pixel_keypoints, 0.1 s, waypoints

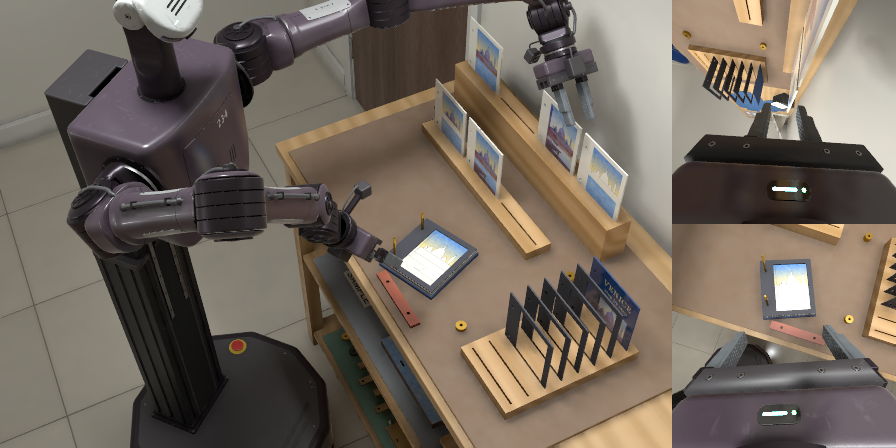R 71 48 1760, 49 27 83, 72 42 -56, 110. L 475 -209 1782, 31 95 7, 90 -32 30, 36. Base. Camera 1498, -6 -67 -74

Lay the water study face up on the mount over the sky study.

R506511500511513500561558500 L730252503760332503737345504 B500500500
